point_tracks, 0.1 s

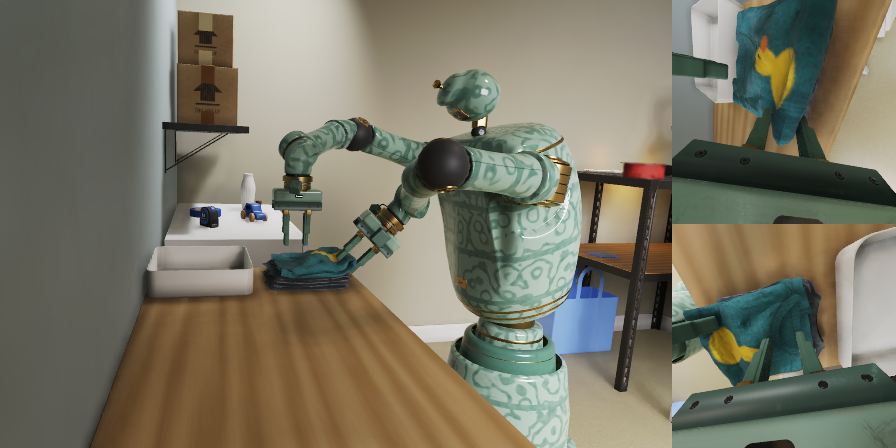R -95 38 1179, -4 99 16, -97 0 -25, 34. L 27 88 1175, -73 68 6, 67 69 27, 34. Base. Camera 337, 5 -99 -16
0: (296.4, 188.3, 1.160)
1: (305.9, 238.9, 1.186)
2: (283.4, 239.0, 1.172)
10: (383.5, 225.6, 1.168)
11: (353.8, 268.0, 1.183)
12: (338.6, 252.8, 1.168)
base: (0.000, 0.000, 0.000)

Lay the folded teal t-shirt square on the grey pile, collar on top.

10: (380.0, 220.9, 1.164)
11: (355.5, 266.9, 1.183)
12: (335.9, 250.6, 1.166)
